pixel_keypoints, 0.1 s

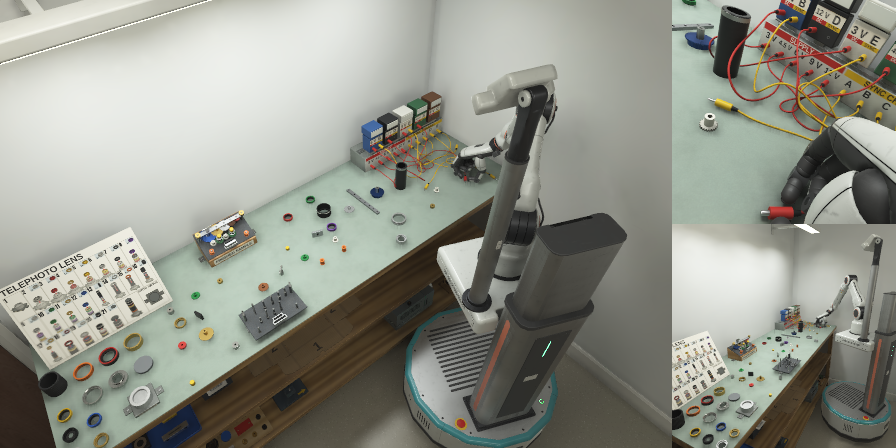R 562 -192 1932, -7 81 59, -78 -41 46, 6, tips 25 47 154, 25 86 156, 9 62 106, -14 57 94, -31 56 85. Base. Camera 2110, -7 -69 -72

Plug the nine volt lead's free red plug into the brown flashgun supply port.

R634397501628434502625432499t500504501i500496501m500500500r500500500l500500500 B500500500
